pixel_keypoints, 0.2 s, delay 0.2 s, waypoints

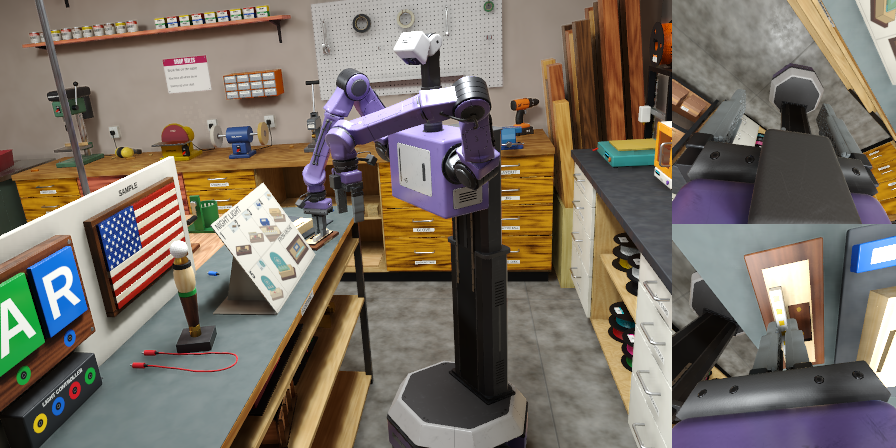R -55 28 2060, 10 94 32, -88 -7 48, 11. L 40 -31 1577, 10 94 32, -41 -25 88, 94. Base. Camera 718, -10 -94 -32

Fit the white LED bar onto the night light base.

R480465501487512502482512500 L509419500 B500500499
